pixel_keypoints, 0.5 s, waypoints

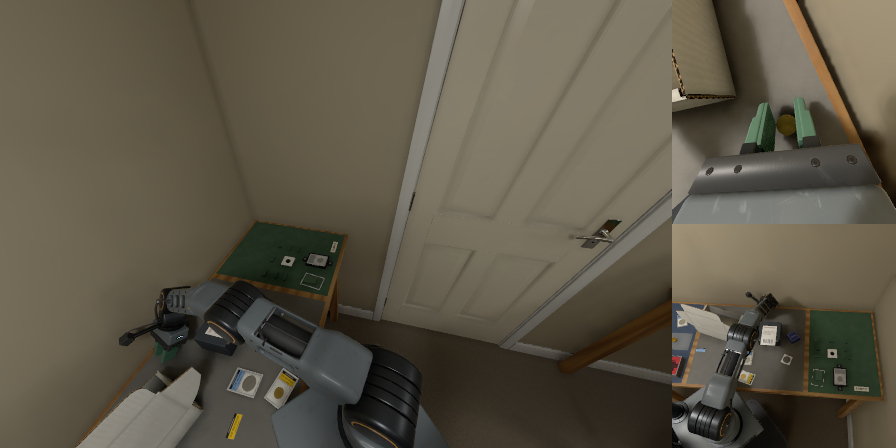R -526 398 692, -30 94 17, -86 -34 39, 26. Base. Camera 1599, 0 -76 -65

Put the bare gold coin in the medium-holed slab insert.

R352593491343646503340633506
